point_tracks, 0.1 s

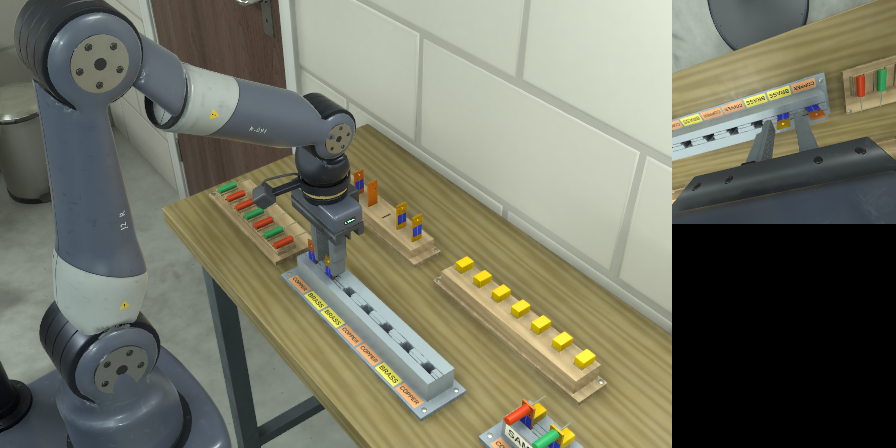R -9 50 1143, 5 77 63, -56 -50 66, 30. Base. Camera 827, -4 -78 -62
0: (324.3, 191.1, 1.067)
1: (338.6, 267.2, 1.127)
2: (319.2, 248.9, 1.159)
base: (0.000, 0.000, 0.000)

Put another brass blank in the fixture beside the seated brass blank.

0: (323.7, 186.7, 1.062)
1: (338.3, 263.4, 1.122)
2: (318.8, 245.1, 1.154)
